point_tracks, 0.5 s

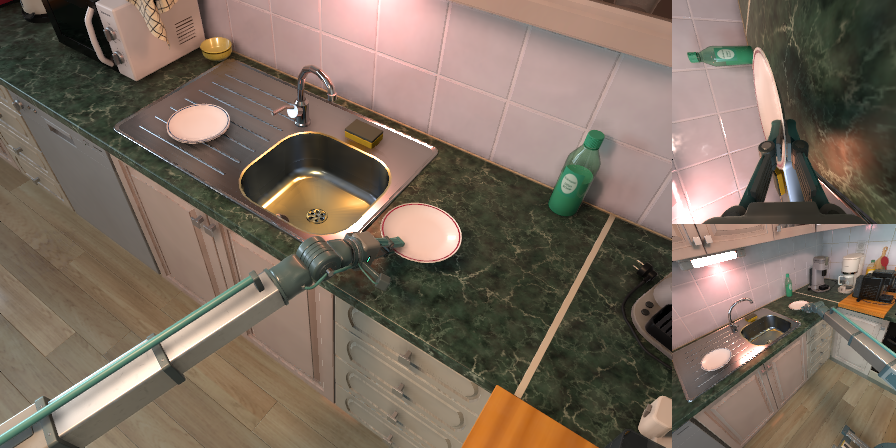R 137 48 1163, 76 -10 65, -35 78 52, 3. Base. Camera 959, 0 -67 -74
0: (356.8, 250.8, 1.085)
1: (396.9, 240.1, 1.157)
2: (392.7, 247.7, 1.169)
base: (0.000, 0.000, 0.000)

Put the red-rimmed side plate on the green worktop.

0: (380.9, 272.4, 1.095)
1: (419.7, 262.8, 1.166)
2: (415.8, 269.0, 1.177)
